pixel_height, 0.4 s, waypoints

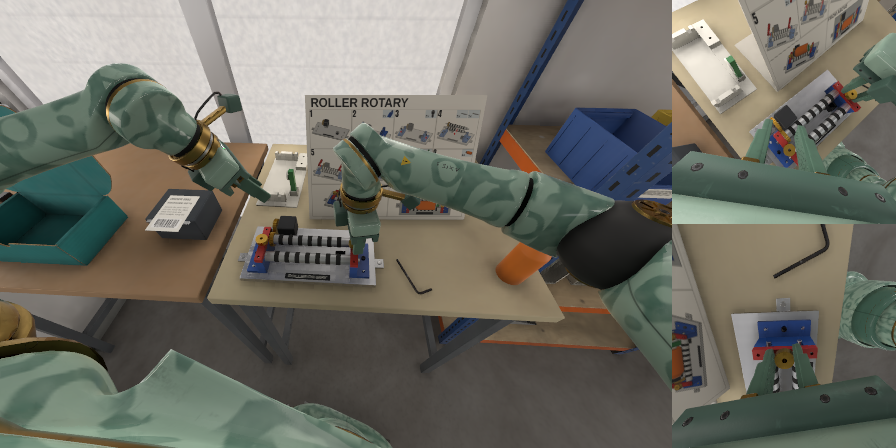R 43 406 298, 1 100 1, 13 1 -99, 25. L -151 308 353, 41 87 28, 58 -1 -81, 32. Base. Head 20 49. Camera 487, 0 76 65, 100 0 0

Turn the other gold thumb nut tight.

R355241081499394499509 L258189179500500500500 B500500500 E500500
